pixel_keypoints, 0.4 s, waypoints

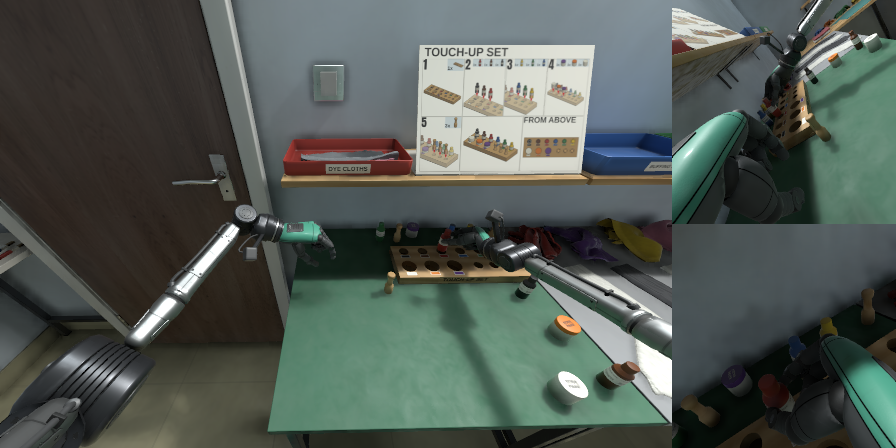R 362 46 723, -61 14 78, 68 -42 60, 13, tips 15 27 124, 16 66 125, 7 45 63, -10 43 56, -22 42 51. L -34 93 598, 43 70 57, -89 42 16, 21, tips 15 -22 124, 15 -71 125, 6 -44 75, -10 -40 66, -22 -39 59. Base. Head 0 28. Camera 1296, 0 -81 -59

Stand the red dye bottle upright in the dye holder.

R653516505609523510611519499t502519495i503481494m500500500r500500500l501499501 L463504500479556501494545499t500499500i500500500m500500500r500500500l500500500
